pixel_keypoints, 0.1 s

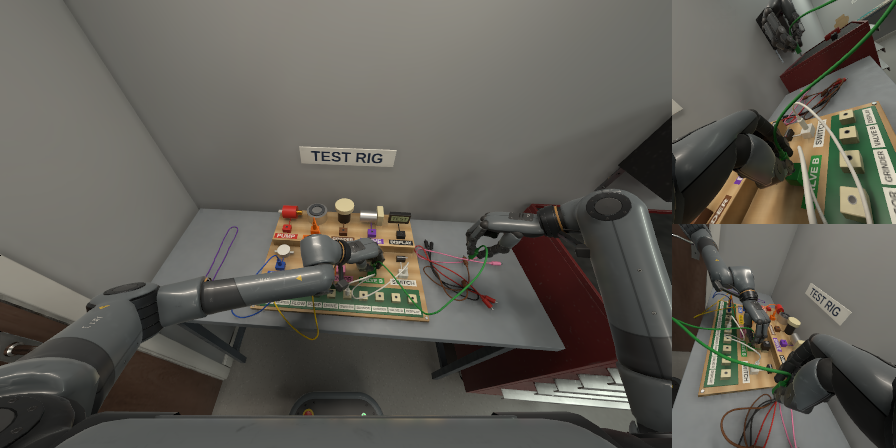R 344 66 547, -22 71 67, -76 -55 34, 3, tips 15 35 123, 24 56 125, 6 54 124, -14 43 56. L 109 126 669, 31 57 76, -82 56 -9, 2, tips 17 -40 122, 25 -60 125, 6 -58 125, -14 -43 56. Base. Head 0 49. Camera 643, 0 -66 -75

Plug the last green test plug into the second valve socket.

R675485498643542501636536496t502514496i499489496m500496498r500500500 L527533503533564503536560502t502480492i499515495m500514493r500500500 B500500500
